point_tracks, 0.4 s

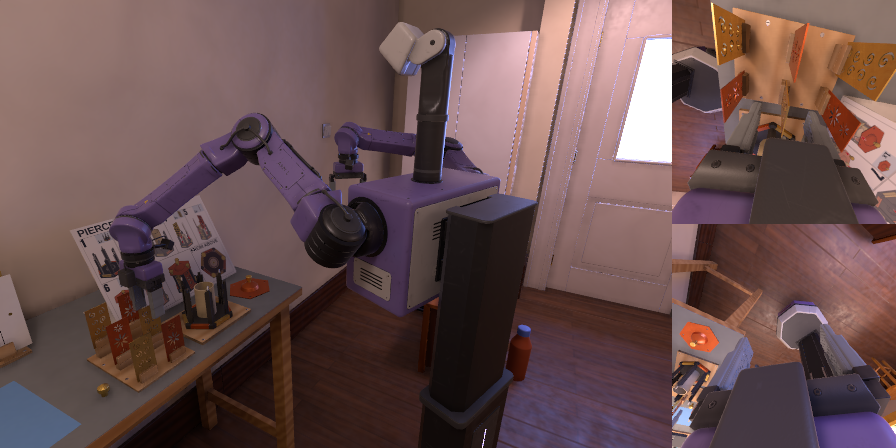R 40 -90 1285, -1 94 33, 98 -6 19, 94. L -451 201 891, -1 94 33, -87 -17 47, 60. Base. Camera 607, 1 -94 -33
0: (347.1, 162.4, 1.245)
1: (330.3, 197.7, 1.274)
2: (362.3, 196.2, 1.295)
10: (139.0, 261.3, 0.851)
11: (137.3, 302.1, 0.910)
12: (158.2, 311.3, 0.873)
base: (0.000, 0.000, 0.000)

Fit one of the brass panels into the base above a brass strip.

0: (347.2, 162.4, 1.245)
1: (330.4, 197.6, 1.274)
2: (362.4, 196.2, 1.295)
10: (139.4, 262.9, 0.853)
11: (142.6, 305.8, 0.902)
12: (153.0, 310.5, 0.883)
